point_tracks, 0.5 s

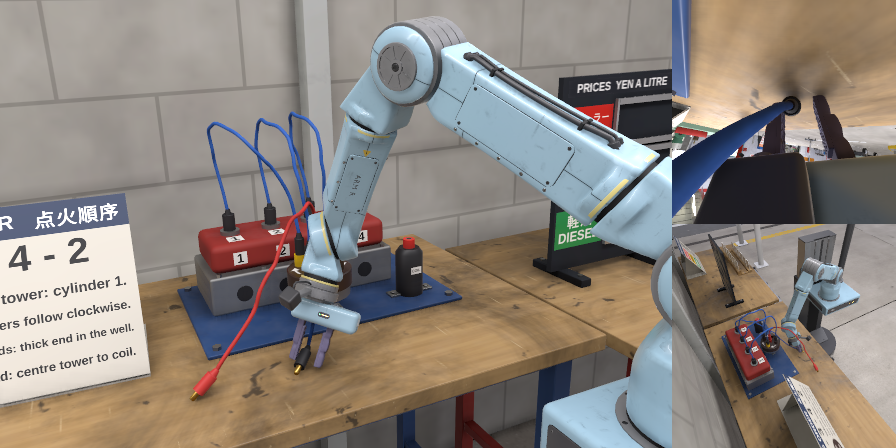R -59 204 930, -29 96 -6, 95 27 -17, 29. Base. Camera 489, -4 -96 -29
0: (319.4, 278.6, 0.938)
1: (283.2, 346.5, 0.935)
2: (312.4, 356.2, 0.926)
base: (0.000, 0.000, 0.000)

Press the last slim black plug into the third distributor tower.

0: (319.6, 278.6, 0.938)
1: (291.8, 349.4, 0.932)
2: (303.9, 353.4, 0.929)
